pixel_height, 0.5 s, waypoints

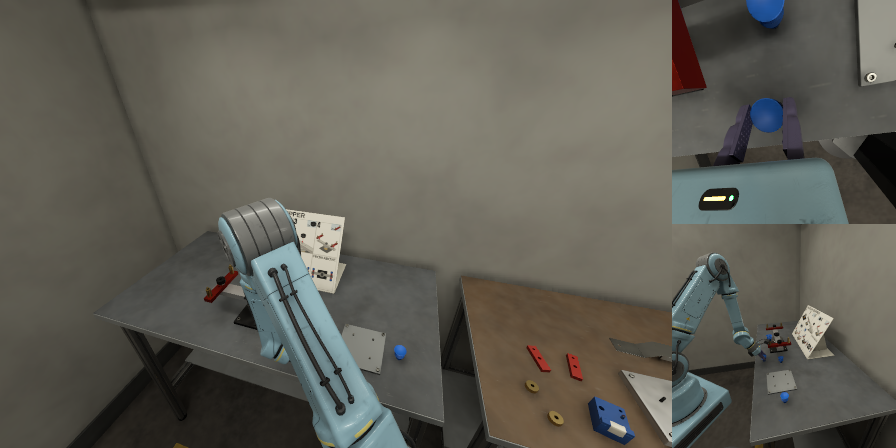R -98 698 490, 16 84 52, 96 -1 -29, 35. Base. Camera 747, 0 50 87, 100 0 0

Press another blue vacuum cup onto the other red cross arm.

R301344056500500500499
